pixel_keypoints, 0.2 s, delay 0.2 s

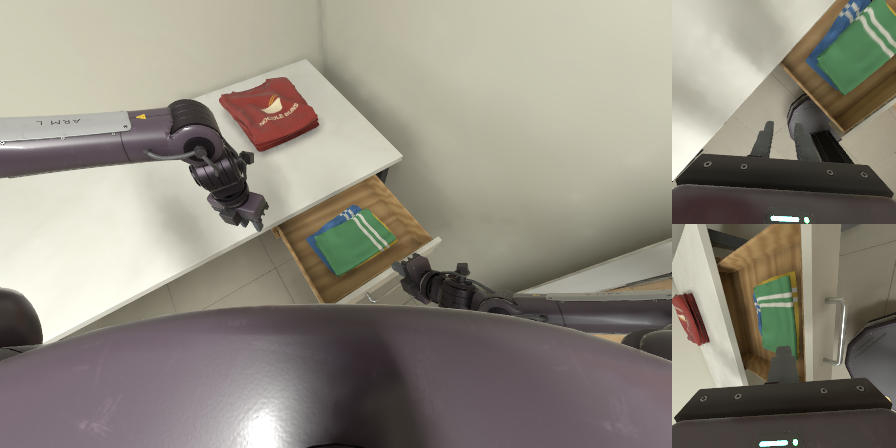R 169 118 694, -37 -15 92, 39 87 30, 0. L -208 0 622, 0 47 88, 95 27 -14, 29. Base. Head 0 62. Camera 1521, 0 -47 -88

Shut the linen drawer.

R596621512562580495565590504 L386464486415507491396502487 B500500500
